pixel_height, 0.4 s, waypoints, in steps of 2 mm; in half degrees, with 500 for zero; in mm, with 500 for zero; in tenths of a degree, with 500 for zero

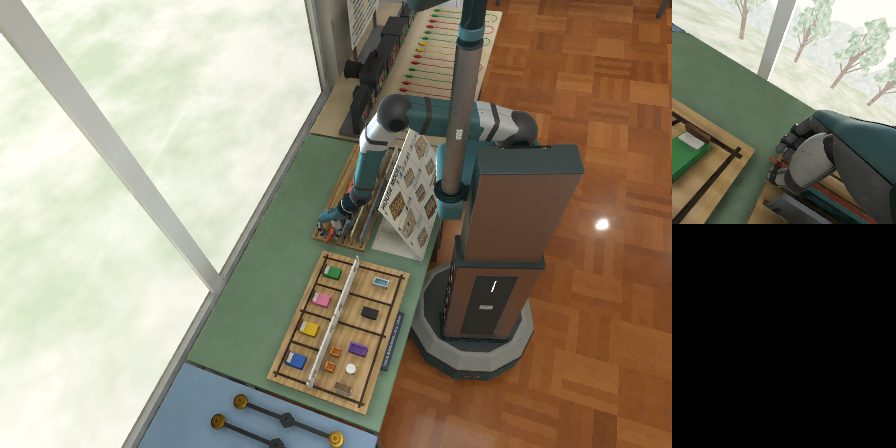R -190 1354 888, -8 97 -25, -94 1 35, 24, tips 15 27 124, 21 66 125, 4 66 125. Base. Camera 2203, -10 82 57, 99 12 0

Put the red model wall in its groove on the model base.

R330235424500500500492t500504500i500496500m500495500 B500500500
